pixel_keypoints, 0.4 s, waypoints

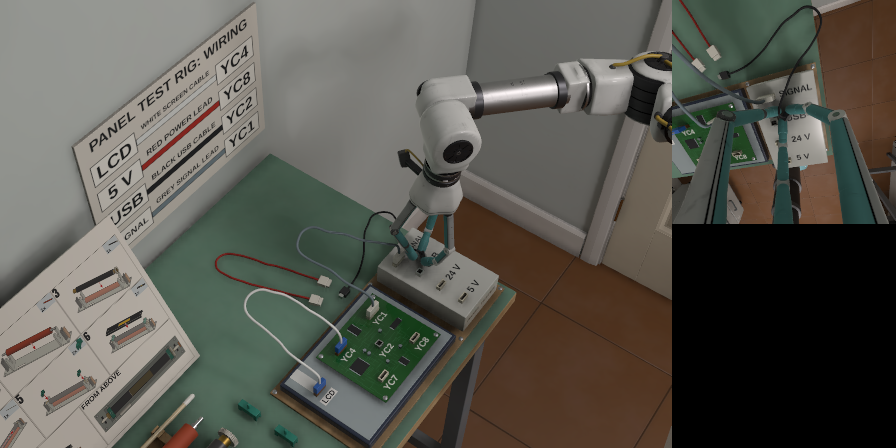R 147 52 1717, -9 64 76, 98 -6 16, 10, tips 0 -12 200, 11 3 199, -11 4 200. Base. Camera 1437, 0 -63 -78

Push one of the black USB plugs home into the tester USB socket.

R595476500578544501589543500t500505500i495509500m507504499
